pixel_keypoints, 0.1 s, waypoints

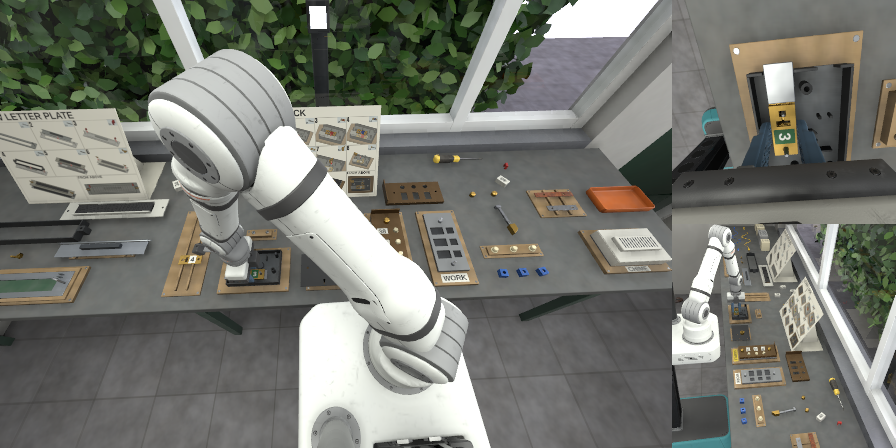R -247 142 749, -1 53 85, -4 -85 53, 29. Base. Camera 742, 0 -54 -84

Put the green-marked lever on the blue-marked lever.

R401544501413586497415558503 B499500500
